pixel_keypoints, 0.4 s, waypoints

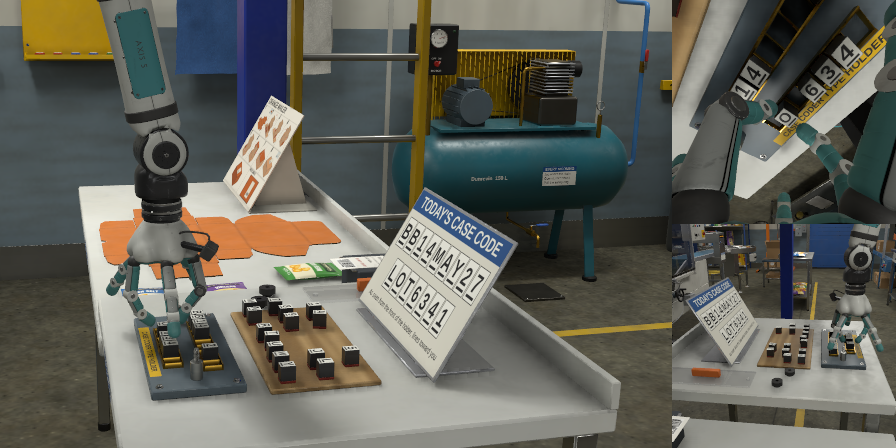R -261 137 1536, -2 97 24, -100 -3 2, 94, tips 0 -25 147, 111 -36 130, 13 18 147, -69 95 129, -111 -36 130. Base. Camera 563, 2 -97 -25

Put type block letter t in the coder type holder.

R427515489464634485388626495t500500500i501499499m500500500r500500500l499499499
